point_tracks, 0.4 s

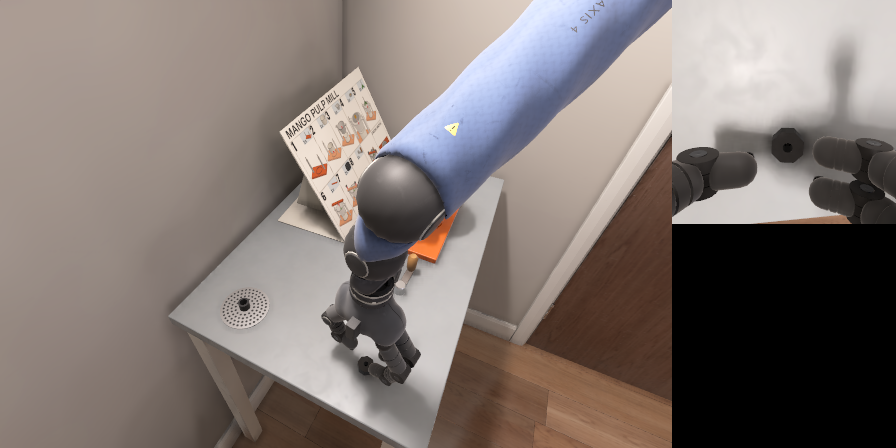R 50 224 604, 1 74 68, 79 41 -45, 36, tips 0 -30 159, 15 28 160, -15 29 160. Base. Camera 618, -1 -74 -68
0: (368.0, 314.3, 0.523)
1: (351.0, 344.6, 0.616)
2: (378.0, 363.3, 0.591)
3: (0.000, -0.030, 0.159)
4: (0.015, 0.028, 0.160)
5: (-0.015, 0.029, 0.160)
base: (0.000, 0.000, 0.000)

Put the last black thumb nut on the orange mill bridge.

0: (365.6, 326.5, 0.548)
1: (349.2, 354.2, 0.641)
2: (375.8, 372.0, 0.616)
4: (0.015, 0.029, 0.160)
